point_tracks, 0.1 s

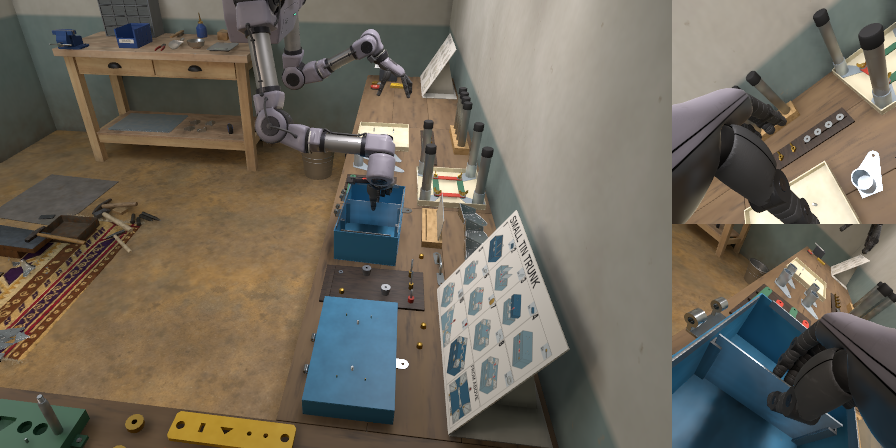R 119 -65 1450, 0 76 65, 12 -64 76, 15, tips 15 32 124, 22 62 125, 5 61 125, -11 41 63, -27 39 57. L 231 -521 1844, 0 84 55, -99 -7 11, 96, tips 15 12 123, 26 -105 124, 5 -106 125, -16 -106 122, -40 -102 103. Base. Camera 1623, 0 -84 -55
0: (374.7, 170.5, 1.373)
1: (372.4, 205.8, 1.437)
2: (373.0, 199.1, 1.463)
3: (0.015, 0.032, 0.124)
4: (0.022, 0.062, 0.125)
5: (0.005, 0.061, 0.125)
6: (-0.011, 0.041, 0.063)
7: (-0.027, 0.039, 0.057)
10: (394.9, 62.0, 1.778)
11: (378.1, 92.2, 1.850)
12: (407.3, 93.4, 1.837)
13: (0.015, 0.012, 0.123)
14: (0.026, -0.105, 0.124)
15: (0.005, -0.106, 0.125)
16: (-0.016, -0.106, 0.122)
17: (-0.040, -0.102, 0.103)
base: (0.000, 0.000, 0.000)

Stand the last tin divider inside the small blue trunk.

0: (374.7, 170.5, 1.373)
1: (372.4, 205.8, 1.437)
2: (373.0, 199.2, 1.463)
4: (0.022, 0.061, 0.126)
6: (-0.012, 0.041, 0.065)
7: (-0.027, 0.038, 0.060)
